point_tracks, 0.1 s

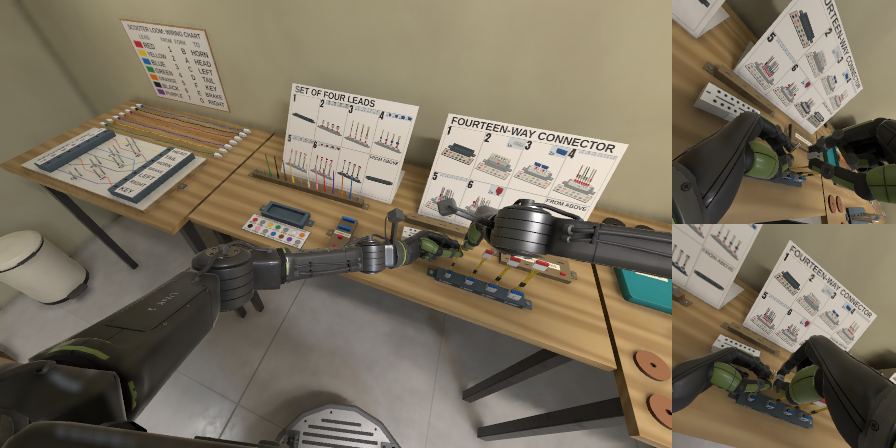R 292 40 594, -1 57 82, 46 -72 51, 0, tips 15 37 124, 16 55 126, 7 45 62, -10 43 56, -22 42 51. L 287 66 639, 95 28 -13, -25 44 -86, 0, tips 16 -40 124, 24 -55 125, 6 -52 125, -10 -41 57, -22 -41 52. Base. Head 6 49. Camera 1427, 0 -66 -75
0: (494.5, 207.6, 0.495)
1: (466.3, 244.6, 0.588)
2: (468.2, 237.7, 0.599)
3: (0.015, 0.037, 0.124)
4: (0.016, 0.055, 0.126)
5: (0.007, 0.045, 0.062)
6: (-0.010, 0.043, 0.056)
7: (-0.022, 0.042, 0.051)
10: (406.0, 236.1, 0.655)
11: (456.3, 252.9, 0.630)
12: (455.1, 248.4, 0.648)
13: (0.016, -0.040, 0.124)
14: (0.024, -0.055, 0.125)
15: (0.006, -0.052, 0.125)
16: (-0.010, -0.041, 0.057)
17: (-0.022, -0.041, 0.052)
base: (0.000, 0.000, 0.000)
head: (0.104, 0.850)

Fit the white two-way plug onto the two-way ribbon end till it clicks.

0: (494.5, 207.7, 0.495)
1: (466.3, 244.7, 0.588)
2: (468.3, 237.6, 0.599)
3: (0.016, 0.046, 0.121)
4: (0.018, 0.046, 0.123)
6: (-0.010, 0.042, 0.057)
10: (406.0, 236.8, 0.653)
11: (456.4, 253.5, 0.629)
12: (455.5, 248.2, 0.646)
13: (0.015, -0.047, 0.122)
14: (0.023, -0.052, 0.124)
15: (0.006, -0.050, 0.123)
16: (-0.010, -0.042, 0.056)
17: (-0.021, -0.041, 0.052)
